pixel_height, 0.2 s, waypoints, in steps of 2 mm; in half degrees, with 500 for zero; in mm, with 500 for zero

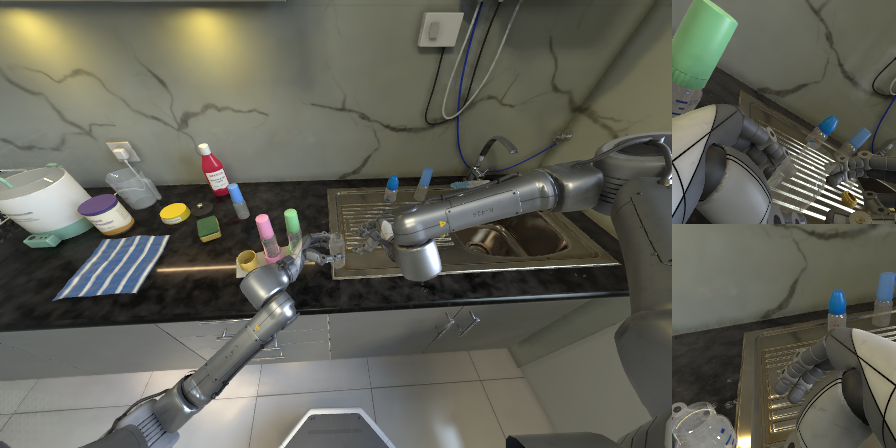R 66 493 430, -61 74 28, 37 -5 93, 50, tips 13 18 134, 25 84 136, 7 84 135, -11 43 69. L 2 509 414, 93 31 21, 22 -1 -97, 33, tips 15 -26 133, 25 -75 135, 7 -76 135, -12 -75 131. Camera 1465, 0 70 71, 100 0 0

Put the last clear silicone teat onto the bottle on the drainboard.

R372238476501501496501t500500500i500500500m500500500r500500502 L336248478500500500485t504461484i498522493m500513496r500506498
